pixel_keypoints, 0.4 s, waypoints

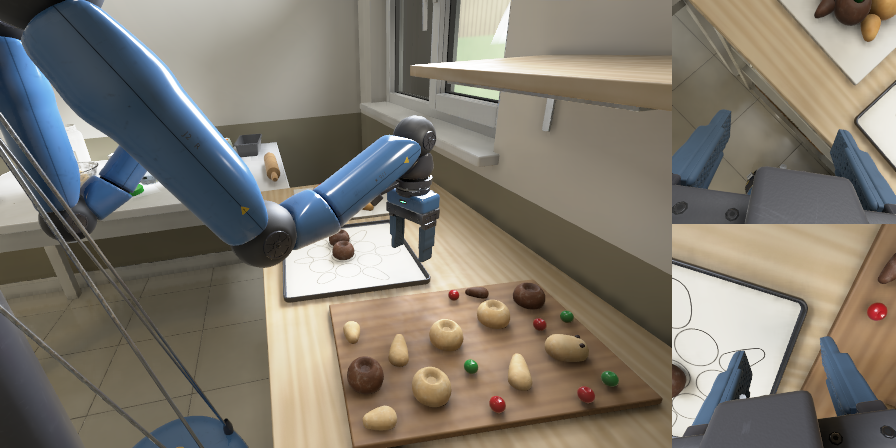R 153 47 755, 6 90 43, 59 32 -74, 65. L -293 -141 1009, 40 58 70, 74 24 -62, 94. Base. Camera 459, -6 -90 -43

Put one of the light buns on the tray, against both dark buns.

R646490342622565365657601341 B500500500
